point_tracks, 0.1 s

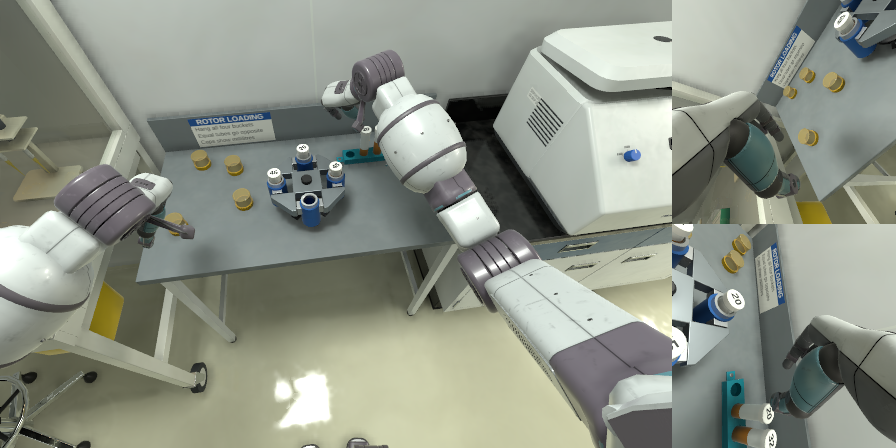R 33 -299 873, 25 16 96, -85 -45 30, 27, tips 21 25 153, 22 91 155, 9 55 92. L -383 -1 646, -42 52 74, 6 83 -55, 41, tips 21 -16 153, 21 -100 155, 8 -55 93. Base. Camera 1500, 0 -56 -83
0: (336.1, 94.1, 0.759)
1: (353.7, 120.6, 0.866)
2: (339.4, 114.8, 0.880)
3: (0.021, 0.025, 0.153)
4: (0.022, 0.091, 0.155)
5: (0.009, 0.055, 0.092)
10: (151.3, 187.6, 0.557)
11: (148.5, 234.7, 0.629)
12: (156.3, 210.6, 0.662)
13: (0.021, -0.016, 0.153)
14: (0.021, -0.100, 0.155)
15: (0.008, -0.055, 0.093)
base: (0.000, 0.000, 0.000)

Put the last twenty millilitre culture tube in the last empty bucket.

0: (348.3, 90.6, 0.785)
1: (366.4, 118.3, 0.887)
2: (353.7, 111.4, 0.905)
3: (0.022, 0.025, 0.153)
5: (0.009, 0.055, 0.093)
10: (151.3, 187.7, 0.557)
11: (148.5, 234.8, 0.629)
12: (156.3, 210.7, 0.663)
13: (0.021, -0.017, 0.154)
